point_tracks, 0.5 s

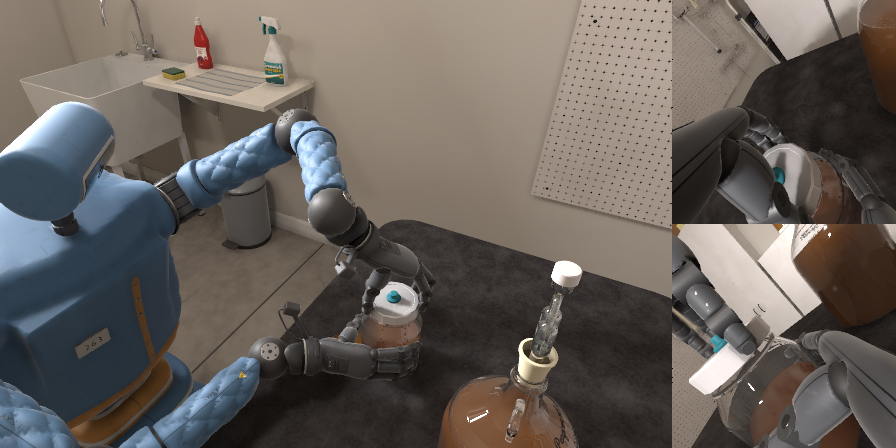R 94 201 839, 68 -28 68, 73 38 -57, 96, tips 17 -8 123, 30 113 118, 6 111 123, -18 110 119. L 104 138 783, 2 82 58, -99 11 -12, 81, tips 17 4 124, 28 -91 125, 6 -97 125, -17 -92 121. Camera 722, -2 -82 -57
0: (342.4, 362.6, 0.757)
1: (361.9, 315.7, 0.872)
2: (411.3, 347.9, 0.805)
3: (0.017, -0.008, 0.123)
4: (0.030, 0.113, 0.118)
5: (0.006, 0.111, 0.123)
6: (-0.018, 0.110, 0.119)
10: (399.0, 248.2, 0.714)
11: (366.3, 306.4, 0.777)
12: (422.9, 298.7, 0.789)
13: (0.017, 0.004, 0.124)
14: (0.028, -0.091, 0.125)
15: (0.006, -0.097, 0.125)
16: (-0.017, -0.092, 0.121)

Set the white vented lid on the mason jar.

0: (342.9, 362.9, 0.758)
1: (363.4, 316.7, 0.871)
2: (410.0, 347.0, 0.808)
3: (0.017, 0.024, 0.126)
4: (0.038, 0.105, 0.121)
5: (0.004, 0.097, 0.125)
6: (-0.024, 0.099, 0.122)
10: (392.6, 248.3, 0.717)
11: (370.4, 290.7, 0.811)
12: (408.8, 315.0, 0.761)
13: (0.017, -0.011, 0.125)
14: (0.027, -0.083, 0.126)
15: (0.006, -0.089, 0.125)
16: (-0.017, -0.088, 0.121)
